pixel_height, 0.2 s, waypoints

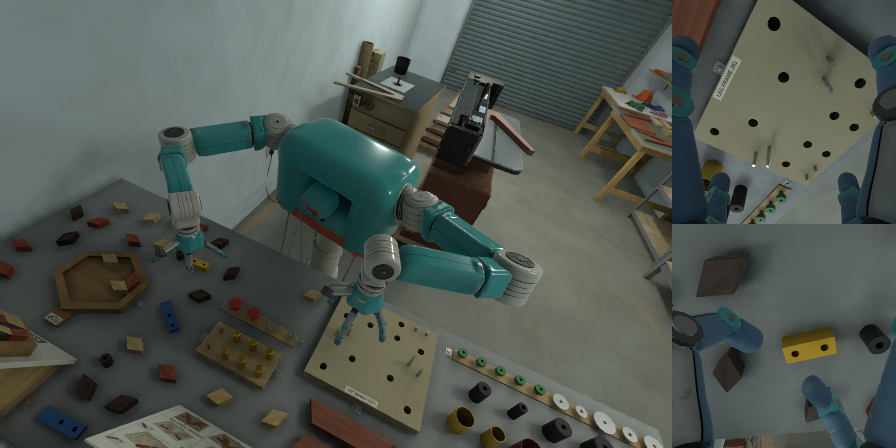R -273 794 639, -1 100 0, -26 0 97, 40, tips 0 -26 111, 96 0 109, 0 27 111, -96 0 108. L 177 656 419, 0 100 -1, -81 0 58, 126, tips 0 73 123, 73 0 123, 0 -73 123, -73 0 123. Base. Camera 893, 13 66 74, 98 -19 0

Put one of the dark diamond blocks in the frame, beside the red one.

R213258098501504499501t500499500i499500501m500500500r500500500 L354318237501500500500
